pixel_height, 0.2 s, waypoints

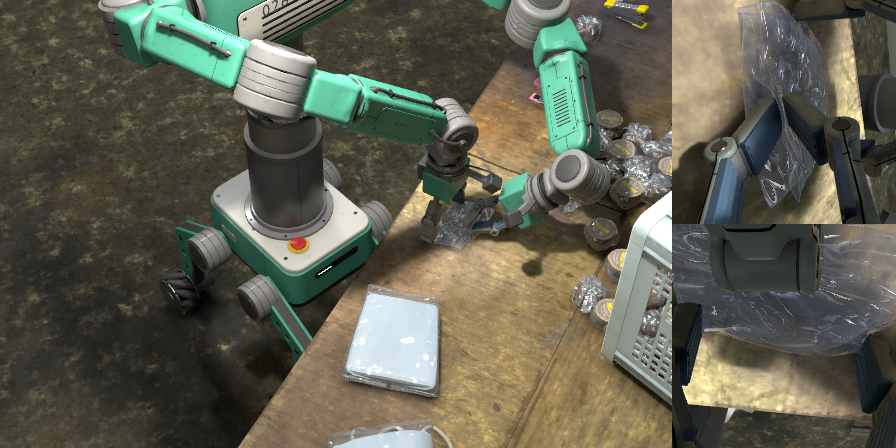R 148 1453 1310, 0 100 0, -55 0 -84, 92. L 196 1443 1288, -75 65 13, -58 -74 34, 3. Base. Camera 1464, -2 74 67, 100 3 0

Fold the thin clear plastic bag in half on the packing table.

R442218009500500501499 L471223021500500500511 B500500500
